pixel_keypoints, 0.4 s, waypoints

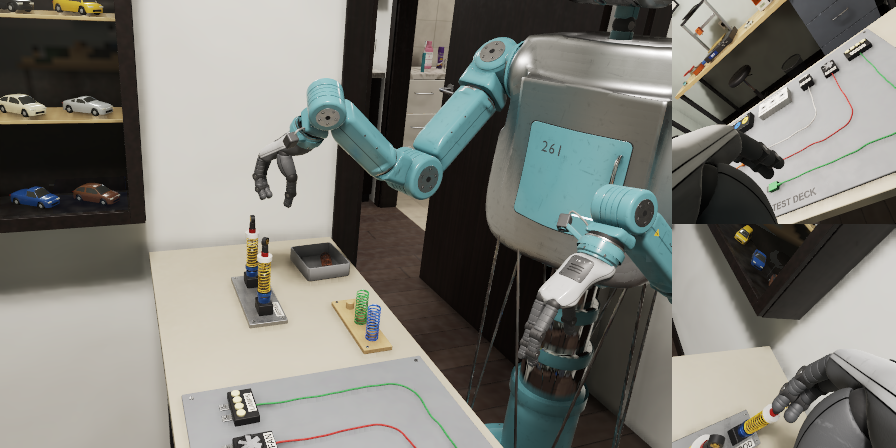R -116 -54 1133, -6 92 38, -74 -29 60, 45, tips 15 16 124, 24 76 125, 7 77 125. L 320 174 874, -6 92 38, 76 -20 61, 96, tips 15 12 123, 21 -106 124, 4 -106 125. Base. Camera 645, 6 -92 -38

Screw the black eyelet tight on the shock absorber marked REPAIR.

done
